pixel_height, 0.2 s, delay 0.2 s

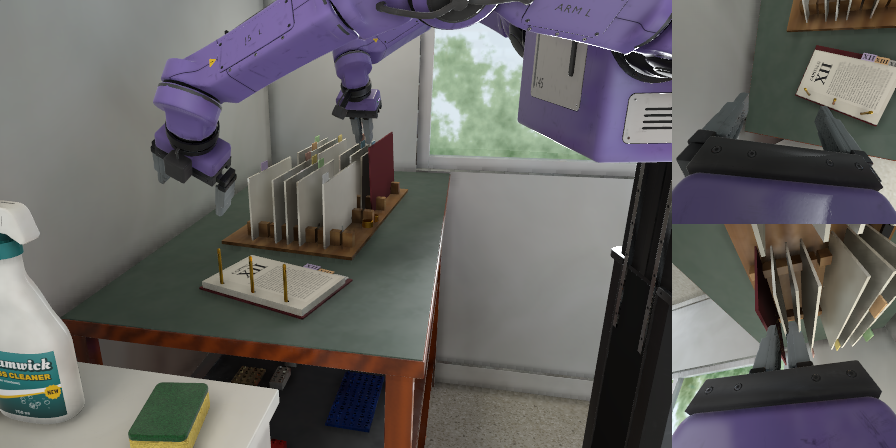R 65 244 1321, 15 89 44, -94 -1 33, 15. L -223 227 810, -21 76 62, 87 44 -24, 94. Base. Camera 436, 0 34 94, 100 1 0

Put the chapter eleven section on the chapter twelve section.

R363144172 L193188208 B500500500
